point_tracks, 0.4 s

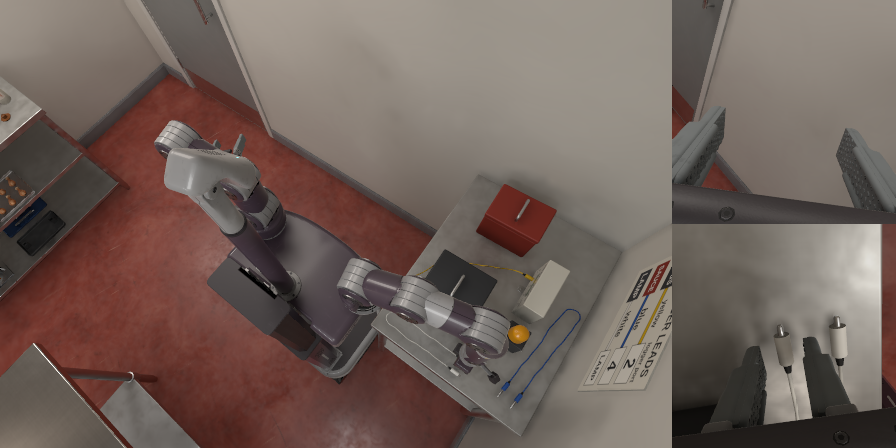R 424 449 1310, 14 41 90, -61 75 -25, 33. L -367 -282 1362, 14 -79 60, 93 -11 -36, 94. Base. Camera 1451, -10 -40 -91
0: (469.2, 354.4, 1.202)
1: (467.2, 351.7, 1.316)
2: (458.8, 365.1, 1.303)
10: (217.6, 165.4, 1.290)
11: (242.5, 137.9, 1.342)
12: (215.1, 144.2, 1.383)
base: (0.000, 0.000, 0.000)

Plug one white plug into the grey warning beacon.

0: (466.5, 353.6, 1.222)
1: (464.8, 351.6, 1.336)
2: (456.4, 364.7, 1.323)
10: (217.4, 165.3, 1.290)
11: (242.4, 137.9, 1.342)
12: (215.0, 144.2, 1.383)
